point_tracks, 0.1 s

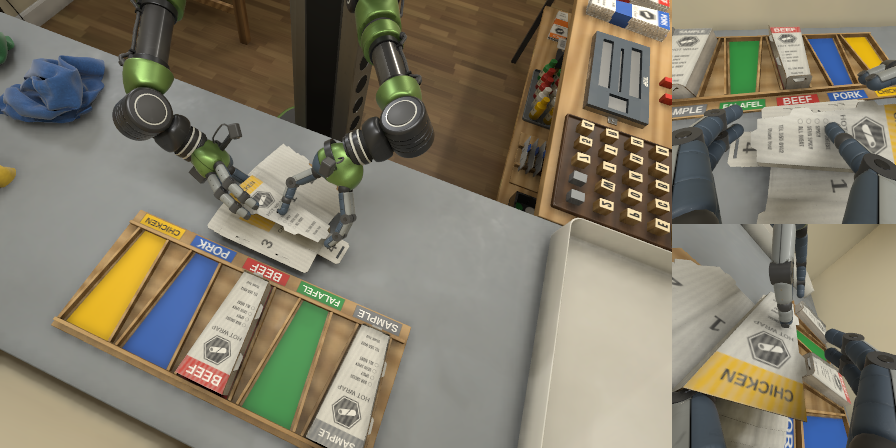R -145 -38 671, 73 68 3, -13 18 -98, 89, tips 0 -54 146, 12 53 146, -12 53 147. L -49 -1 649, -47 85 24, -82 -52 22, 91, tips 0 55 145, 12 -53 147, -12 -53 147. Base. Camera 676, 7 -44 -89
0: (208.6, 157.5, 0.667)
1: (265.8, 198.8, 0.724)
2: (245.7, 206.2, 0.617)
3: (0.000, -0.054, 0.146)
4: (0.012, 0.053, 0.146)
5: (-0.012, 0.053, 0.147)
10: (339.3, 162.9, 0.620)
11: (282.9, 206.5, 0.661)
12: (332.8, 238.8, 0.636)
13: (0.000, 0.055, 0.145)
14: (0.012, -0.053, 0.147)
15: (-0.012, -0.053, 0.147)
base: (0.000, 0.000, 0.000)

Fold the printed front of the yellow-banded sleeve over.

0: (209.1, 157.6, 0.669)
1: (266.4, 198.8, 0.731)
2: (245.3, 206.6, 0.617)
3: (0.000, -0.060, 0.145)
10: (341.0, 167.5, 0.621)
11: (286.3, 211.2, 0.667)
12: (337.8, 241.4, 0.653)
